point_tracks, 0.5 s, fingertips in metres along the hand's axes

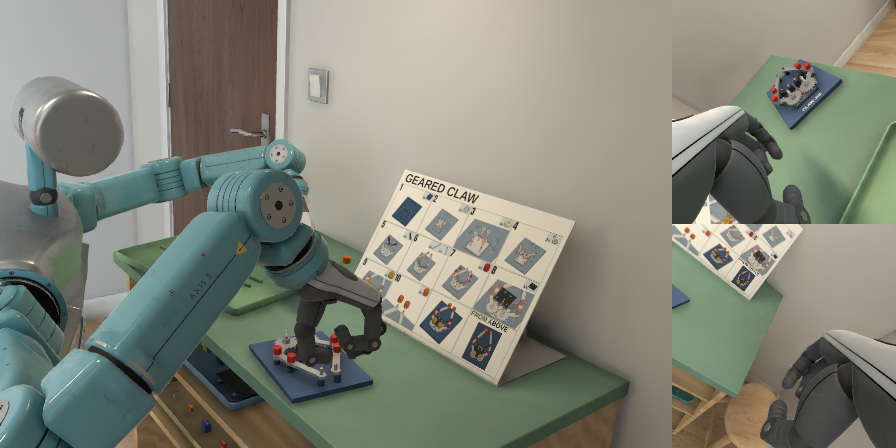R 4 154 734, -4 95 30, 90 -10 43, 8, tips 18 30 107, 18 63 108, 6 43 74. L -81 81 1341, -4 95 29, -43 -28 86, 20, tips 16 -22 107, 17 -72 108, 6 -44 73. Base. Camera 574, 5 -95 -30
0: (343.8, 261.1, 0.698)
1: (327.4, 365.7, 0.728)
2: (350.1, 360.9, 0.740)
3 thumb: (0.018, 0.030, 0.107)
4 index: (0.018, 0.063, 0.108)
5 middle: (0.006, 0.043, 0.074)
10: (296.4, 206.0, 1.306)
11: (290.9, 260.1, 1.359)
12: (298.6, 266.9, 1.324)
13 thumb: (0.016, -0.022, 0.107)
14 index: (0.017, -0.072, 0.108)
15 middle: (0.006, -0.044, 0.073)
base: (0.000, 0.000, 0.000)

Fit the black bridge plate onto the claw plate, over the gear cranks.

0: (343.8, 261.2, 0.698)
1: (327.3, 365.7, 0.728)
2: (350.0, 361.0, 0.740)
10: (297.1, 189.7, 1.427)
11: (288.1, 239.6, 1.481)
12: (302.8, 246.1, 1.444)
13 thumb: (0.016, -0.014, 0.108)
14 index: (0.015, -0.079, 0.109)
15 middle: (0.006, -0.044, 0.074)
